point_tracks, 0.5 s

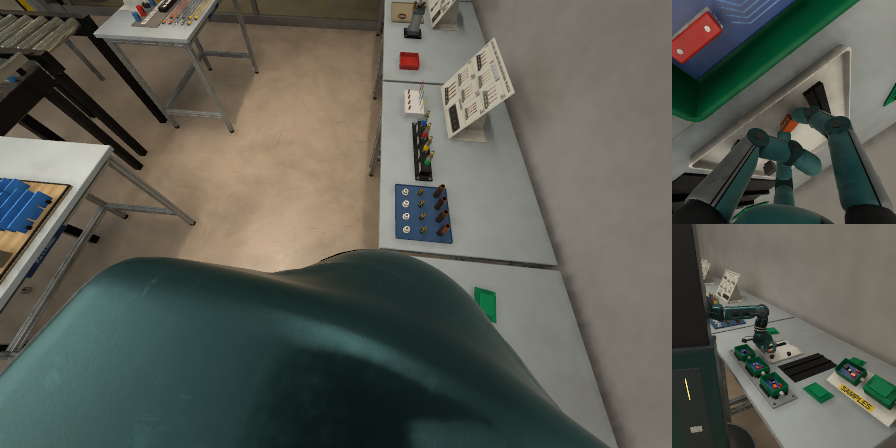R 347 504 692, 43 22 88, 81 -51 -28, 30, tips 0 30 105, 17 10 154, -18 10 154. Base. Camera 859, 0 -43 -90
0: (447.7, 405.1, 0.587)
1: (439.7, 388.4, 0.699)
2: (455.3, 383.4, 0.685)
3: (0.000, 0.030, 0.105)
4: (0.017, 0.010, 0.154)
5: (-0.018, 0.010, 0.154)
base: (0.000, 0.000, 0.000)

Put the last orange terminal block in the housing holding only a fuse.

0: (453.4, 407.5, 0.561)
1: (444.4, 390.1, 0.672)
2: (459.8, 384.8, 0.660)
3: (0.000, 0.030, 0.106)
4: (0.016, 0.010, 0.154)
5: (-0.016, 0.009, 0.154)
